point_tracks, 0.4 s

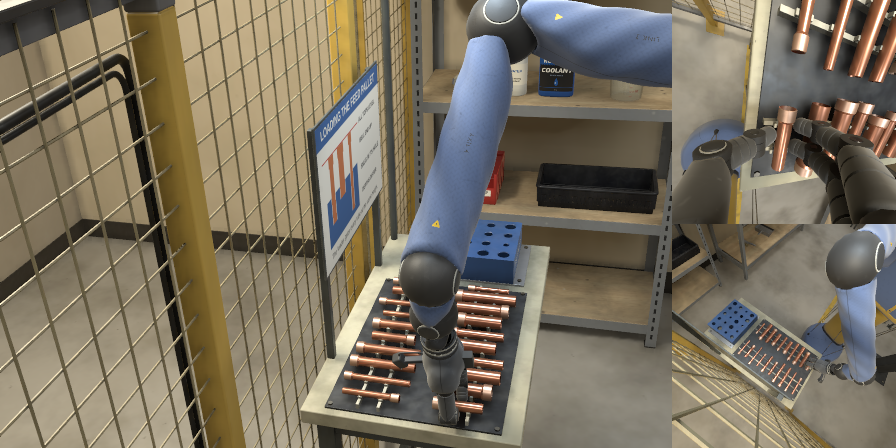R 212 322 1409, 22 68 70, 15 -73 67, 18, tips 0 -21 177, 15 21 178, -15 16 178. Base. Camera 976, -7 -89 -46
0: (443.8, 364.0, 1.326)
1: (451.5, 410.0, 1.397)
2: (452.5, 391.7, 1.422)
3: (0.000, -0.021, 0.177)
4: (0.015, 0.021, 0.178)
5: (-0.015, 0.016, 0.178)
base: (0.000, 0.000, 0.000)

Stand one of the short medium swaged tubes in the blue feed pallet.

0: (443.8, 364.0, 1.326)
1: (451.7, 405.7, 1.403)
2: (452.3, 395.9, 1.416)
3: (0.000, 0.000, 0.168)
4: (0.015, 0.005, 0.172)
5: (-0.015, 0.002, 0.172)
